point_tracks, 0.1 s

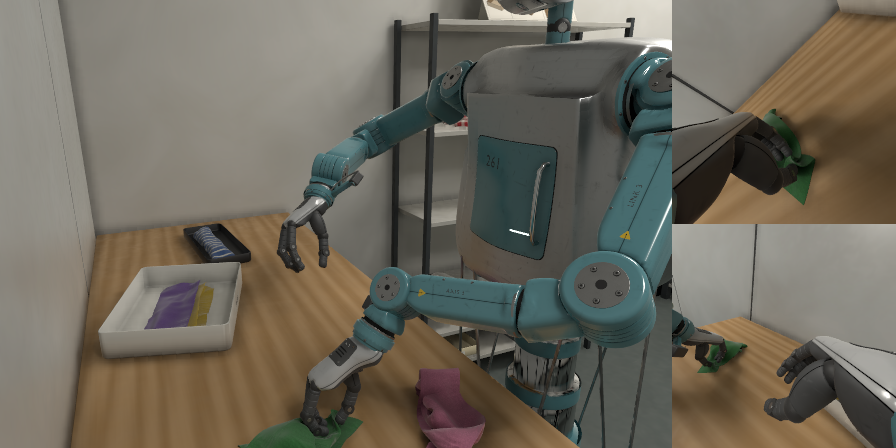R -50 75 1010, 22 95 -20, -84 8 -53, 36, tips 15 21 124, 21 72 125, 4 72 125. L -3 302 798, 2 96 28, 90 -14 42, 15, tips 16 -36 121, 21 -64 123, 4 -69 123. Base. Camera 532, -2 -96 -29
0: (296.9, 203.2, 1.034)
1: (321.8, 259.8, 1.025)
2: (296.8, 263.4, 0.995)
3: (0.015, 0.021, 0.124)
4: (0.021, 0.072, 0.125)
5: (0.004, 0.072, 0.125)
10: (331.4, 349.9, 0.765)
11: (343.1, 415.9, 0.806)
12: (322.6, 422.8, 0.791)
13: (0.016, -0.036, 0.121)
14: (0.021, -0.064, 0.123)
15: (0.004, -0.069, 0.123)
base: (0.000, 0.000, 0.000)

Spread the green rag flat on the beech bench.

0: (296.8, 203.2, 1.034)
1: (321.8, 259.8, 1.025)
2: (296.7, 263.3, 0.995)
3: (0.016, 0.021, 0.124)
4: (0.021, 0.071, 0.125)
5: (0.004, 0.071, 0.125)
10: (332.5, 350.2, 0.766)
11: (340.1, 417.5, 0.804)
12: (328.5, 421.4, 0.795)
13: (0.018, -0.048, 0.117)
14: (0.021, -0.054, 0.121)
15: (0.004, -0.062, 0.123)
